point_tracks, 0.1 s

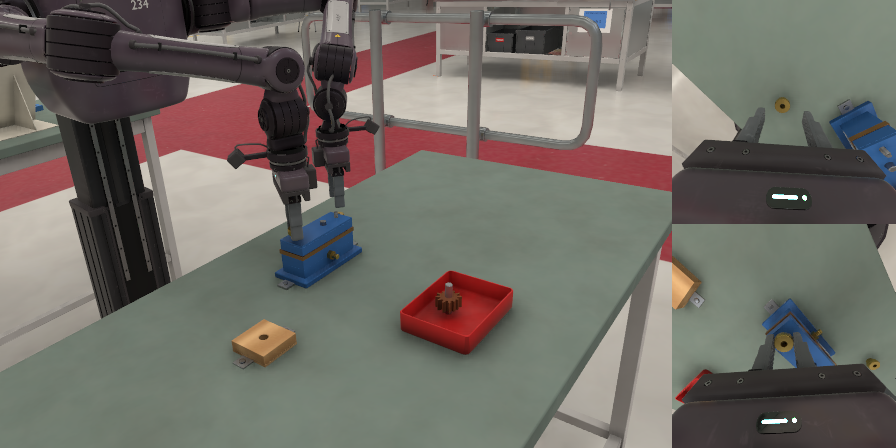R -73 9 1071, 7 91 42, -25 -39 89, 26. L 2 -60 1297, 6 91 42, 19 40 -90, 54. Base. Camera 552, -6 -91 -42
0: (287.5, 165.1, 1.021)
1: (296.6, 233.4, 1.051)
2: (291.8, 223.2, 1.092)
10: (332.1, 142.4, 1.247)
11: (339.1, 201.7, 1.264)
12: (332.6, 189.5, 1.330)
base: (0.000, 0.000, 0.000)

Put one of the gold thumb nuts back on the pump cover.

0: (287.3, 166.6, 1.022)
1: (289.6, 236.6, 1.047)
2: (297.9, 223.0, 1.097)
10: (332.0, 142.3, 1.247)
11: (338.9, 201.6, 1.264)
12: (332.4, 189.4, 1.330)
